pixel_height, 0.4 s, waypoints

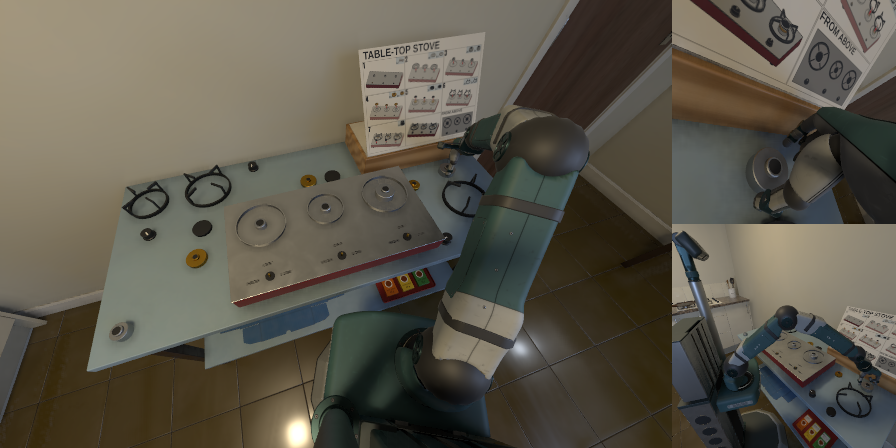R 414 617 658, 0 100 0, 36 0 93, 47, tips 15 4 124, 15 89 126, 6 43 74. Base. Camera 658, 0 84 54, 100 0 0

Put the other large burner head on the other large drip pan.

R447168019500500500501t500499500i500500500m500500500 B500500500
